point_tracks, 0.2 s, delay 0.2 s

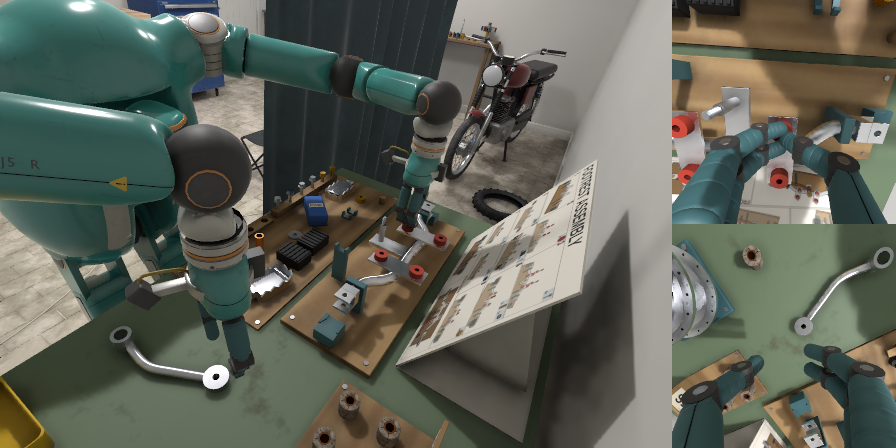R -128 144 437, -9 81 58, -51 -54 67, 43, tips 0 -31 146, 12 29 146, -12 29 147. L 152 -11 745, -9 81 57, 54 -44 71, 0, tips 0 4 142, 12 -5 143, -12 -4 144. Base. Camera 1346, 9 -81 -57
0: (218.7, 270.2, 0.367)
1: (236.7, 365.0, 0.416)
2: (220.2, 324.7, 0.458)
3: (0.000, -0.031, 0.146)
4: (0.012, 0.029, 0.146)
5: (-0.012, 0.029, 0.147)
10: (422.8, 164.3, 0.677)
11: (411.5, 215.5, 0.753)
12: (407.6, 219.8, 0.738)
13: (0.000, 0.004, 0.142)
14: (0.012, -0.005, 0.143)
15: (-0.012, -0.004, 0.144)
base: (0.000, 0.000, 0.000)

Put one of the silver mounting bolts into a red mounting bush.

0: (219.2, 268.4, 0.365)
1: (237.5, 363.9, 0.414)
2: (220.8, 323.6, 0.456)
10: (403.4, 146.9, 0.696)
11: (398.7, 194.6, 0.788)
12: (385.4, 206.9, 0.742)
13: (0.000, 0.032, 0.146)
14: (0.012, -0.031, 0.147)
15: (-0.012, -0.031, 0.146)
